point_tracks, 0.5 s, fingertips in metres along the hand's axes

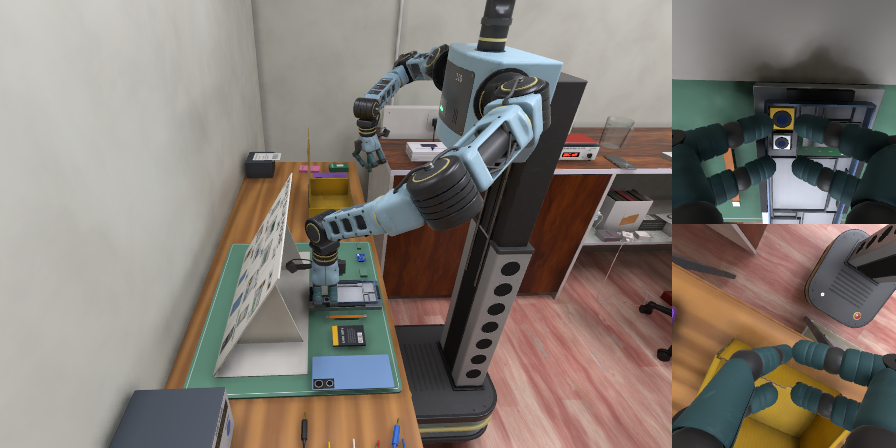R 122 -200 1310, 10 79 60, 55 46 -70, 0, tips 1 0 133, 19 13 106, -19 13 105, -19 -12 105. L -28 193 915, -2 84 54, -7 -54 84, 13, tips 19 14 109, 19 -15 109, -19 -14 109, -19 14 109. Base. Camera 676, 2 -84 -54
0: (366.9, 136.6, 1.238)
1: (366.9, 166.7, 1.317)
2: (370.3, 168.6, 1.303)
3 thumb: (0.001, 0.000, 0.133)
4 index: (0.019, 0.013, 0.106)
5 middle: (-0.019, 0.013, 0.105)
6 ring: (-0.019, -0.012, 0.105)
10: (323.9, 262.2, 0.850)
11: (323.6, 294.8, 0.928)
12: (324.1, 304.2, 0.901)
13 thumb: (0.019, 0.014, 0.109)
14 index: (0.019, -0.015, 0.109)
15 middle: (-0.019, -0.014, 0.109)
16 ring: (-0.019, 0.014, 0.109)
base: (0.000, 0.000, 0.000)

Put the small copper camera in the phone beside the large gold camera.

6 ring: (-0.019, -0.012, 0.106)
10: (324.0, 259.5, 0.846)
11: (323.7, 292.6, 0.924)
12: (324.2, 301.8, 0.896)
